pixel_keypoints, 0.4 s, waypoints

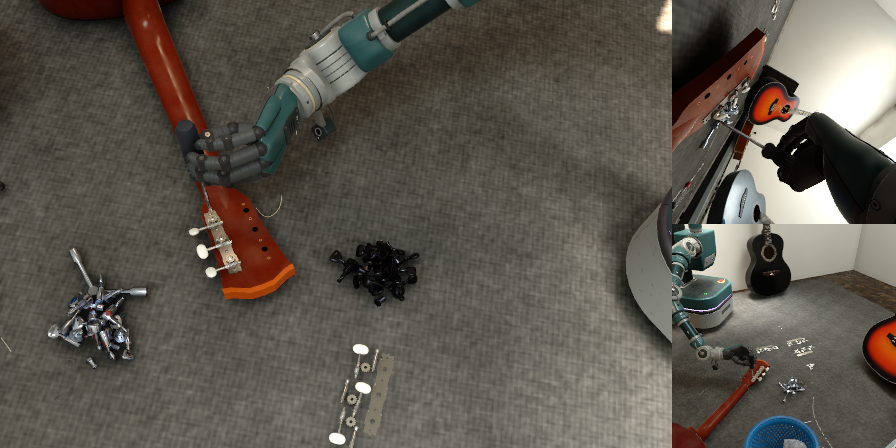R -168 -77 990, -97 22 -7, 22 79 -58, 19, tips 5 28 123, 21 61 125, 4 63 126, -13 63 123, -26 58 109. Camera 1004, 8 -46 -88

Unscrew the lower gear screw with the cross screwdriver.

R460395487363394495362416504t503523493i499490497m500494498r500498500l501500500
